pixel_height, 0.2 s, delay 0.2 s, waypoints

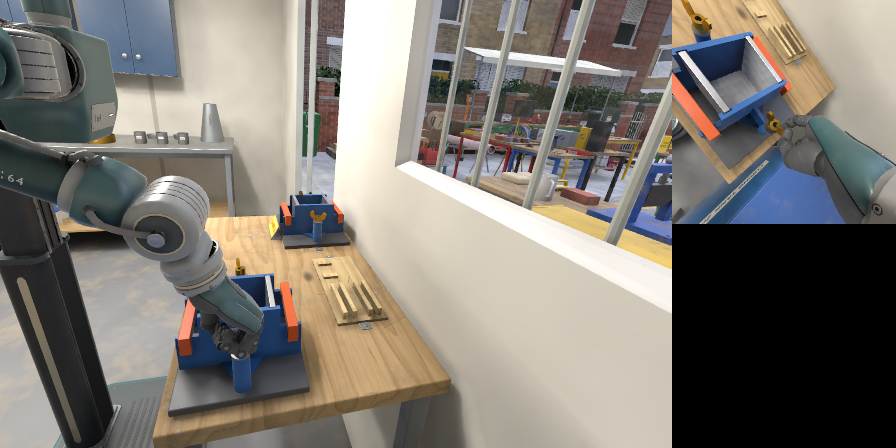R -148 350 346, -28 94 -19, 78 34 52, 0, tips 32 78 94, 29 110 121, 5 40 64, -10 38 59, -22 37 54. Base. Camera 478, 2 38 93, 100 -6 0

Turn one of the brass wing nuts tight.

R189361125501500500500t500500500i500500500m500500500r500500501l500500500 B500500500
